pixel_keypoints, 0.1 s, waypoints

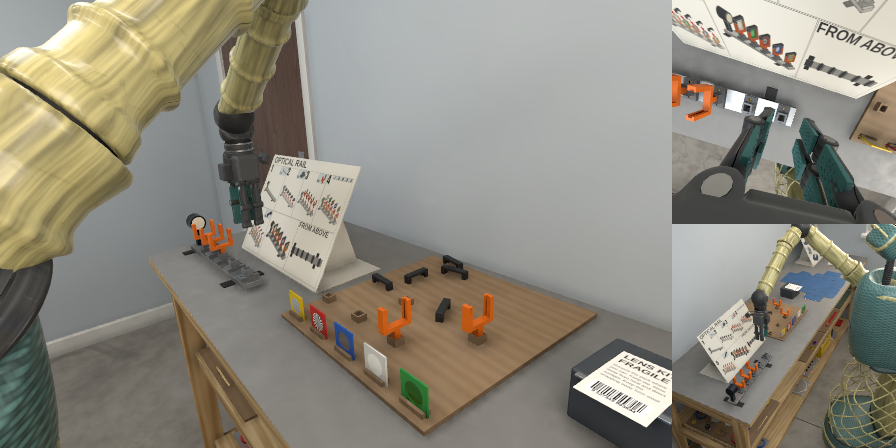R -206 -18 974, 6 95 31, 58 22 -78, 36. Base. Camera 1284, -8 -95 -30

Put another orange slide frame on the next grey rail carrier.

R425420442426495445437503443 B500500500
